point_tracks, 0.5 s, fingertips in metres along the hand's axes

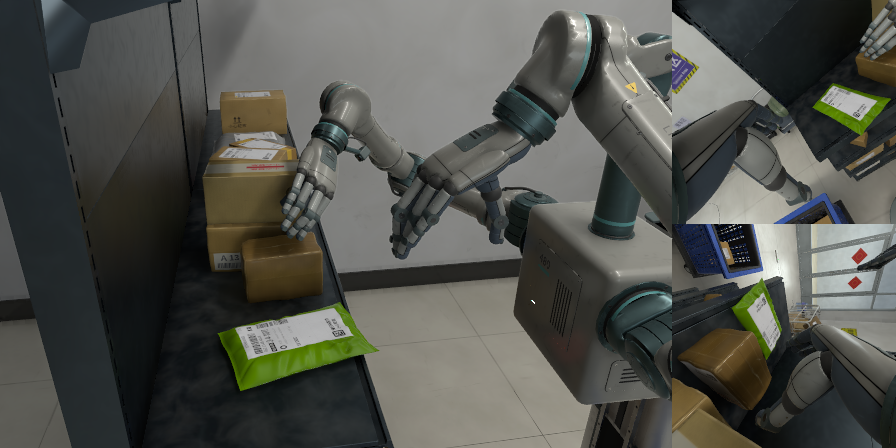R -75 -13 935, -66 71 23, 24 49 -84, 93, tips 15 -11 121, 21 106 118, 4 107 122, -12 108 118, -28 103 97. L 123 13 609, 0 90 43, 99 -6 12, 93, tips 15 10 122, 21 -103 119, 4 -105 123, -13 -106 119, -28 -102 98. Camera 534, 0 -90 -43
0: (337.4, 163.5, 0.907)
1: (285.4, 200.4, 0.982)
2: (296.7, 232.4, 0.887)
3 thumb: (0.015, -0.011, 0.121)
4 index: (0.021, 0.106, 0.118)
5 middle: (0.004, 0.107, 0.122)
6 ring: (-0.012, 0.108, 0.118)
7 little: (-0.028, 0.103, 0.097)
10: (456.3, 129.4, 0.558)
11: (494.7, 232.1, 0.616)
12: (396.2, 238.1, 0.602)
13 thumb: (0.015, 0.010, 0.122)
14 index: (0.021, -0.103, 0.119)
15 middle: (0.004, -0.105, 0.123)
16 ring: (-0.013, -0.106, 0.119)
17 little: (-0.028, -0.102, 0.098)

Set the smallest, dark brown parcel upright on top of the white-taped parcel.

0: (334.3, 177.7, 0.917)
1: (283.0, 213.2, 0.992)
2: (294.0, 246.1, 0.897)
3 thumb: (0.015, -0.012, 0.121)
5 middle: (0.004, 0.108, 0.122)
10: (456.9, 129.4, 0.558)
11: (495.3, 232.2, 0.616)
12: (396.7, 238.2, 0.602)
